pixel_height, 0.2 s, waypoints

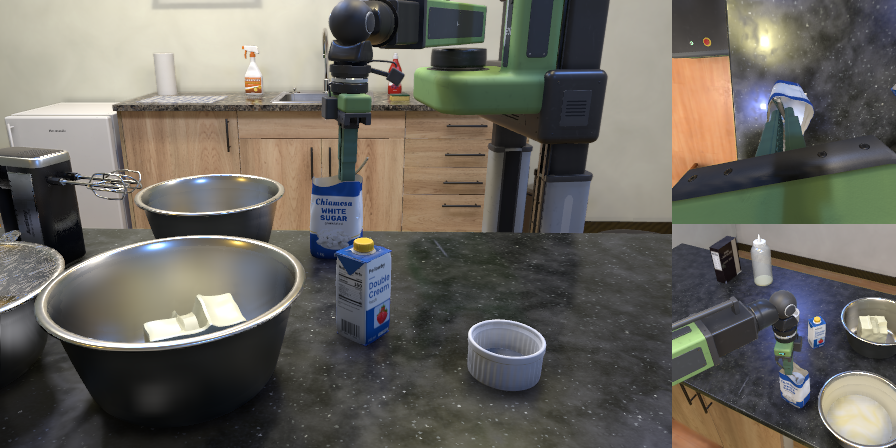R 17 243 968, -3 100 0, 25 1 -97, 6. Camera 396, 0 33 94, 100 1 0

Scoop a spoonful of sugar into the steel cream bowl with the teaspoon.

R344171157506498476494
